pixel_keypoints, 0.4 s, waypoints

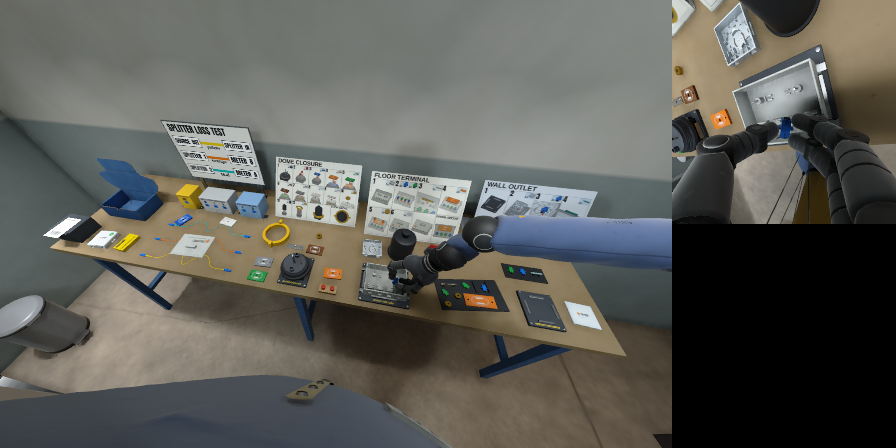R 224 203 818, -33 46 82, 77 63 -5, 14, tips 0 -18 176, 15 19 179, -15 17 178. Base. Camera 845, 0 -67 -74

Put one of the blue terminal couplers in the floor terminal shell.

R567561526543577508548581514t500502499i500498499m500498500 B500500500
